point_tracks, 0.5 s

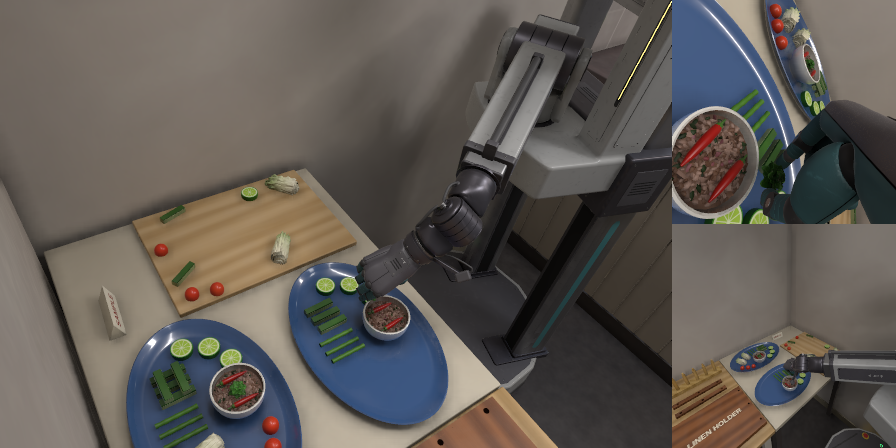R 67 135 1013, -33 40 85, -77 41 -49, 8, tips 15 27 122, 16 65 123, 7 34 79, -8 30 71, -17 31 64. Base. Camera 879, 9 -71 -70
0: (395.2, 271.9, 0.910)
1: (374.1, 288.2, 1.020)
2: (363.7, 294.9, 1.006)
3: (0.015, 0.027, 0.122)
4: (0.016, 0.065, 0.123)
5: (0.007, 0.034, 0.079)
6: (-0.008, 0.030, 0.071)
7: (-0.017, 0.031, 0.064)
base: (0.000, 0.000, 0.000)

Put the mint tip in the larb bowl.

0: (415.2, 290.9, 0.903)
1: (391.4, 306.1, 1.011)
2: (383.9, 311.0, 1.002)
3: (0.016, 0.032, 0.120)
4: (0.016, 0.059, 0.122)
5: (0.006, 0.034, 0.080)
6: (-0.008, 0.029, 0.070)
